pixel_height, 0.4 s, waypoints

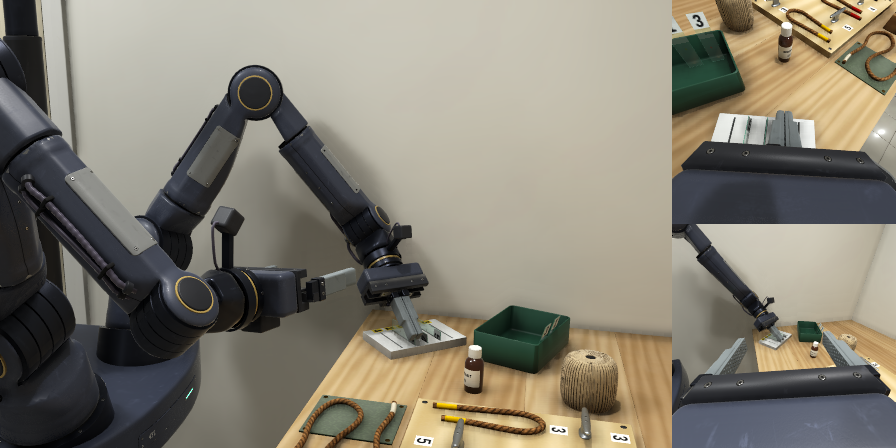R -36 257 856, 56 7 83, 83 -13 -54, 110. L 129 434 1125, 33 65 -69, -90 0 -43, 0. Camera 472, 0 22 98, 100 0 0

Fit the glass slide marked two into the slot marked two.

R306275214500500500500 L412333033
